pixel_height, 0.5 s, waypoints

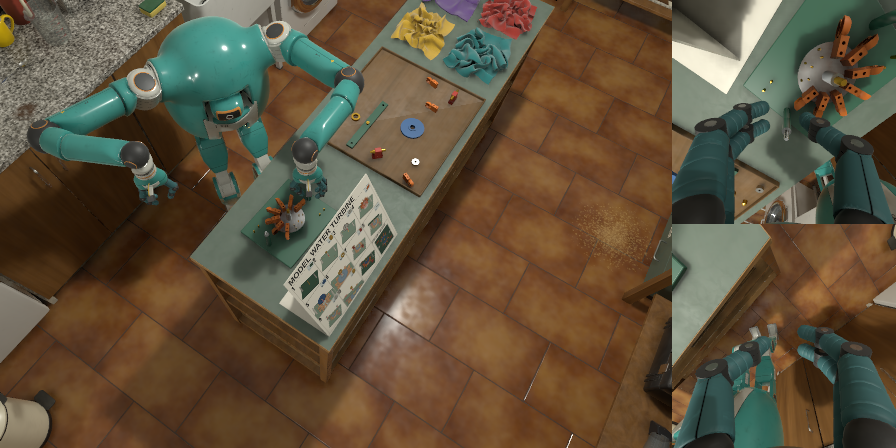R -506 1345 711, 1 100 -1, -96 1 -27, 30, tips 0 -24 146, 12 23 147, -12 23 147. L -51 1372 748, 4 100 -1, -100 3 -4, 32, tips 0 25 146, 12 -24 147, -12 -24 147. Base. Camera 1520, 2 91 42, 100 -2 0

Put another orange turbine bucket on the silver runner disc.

R161196175500500500501t500500500i500500500m500500500 L348152138501479502499t500500500i500500500m500500500 B500500500
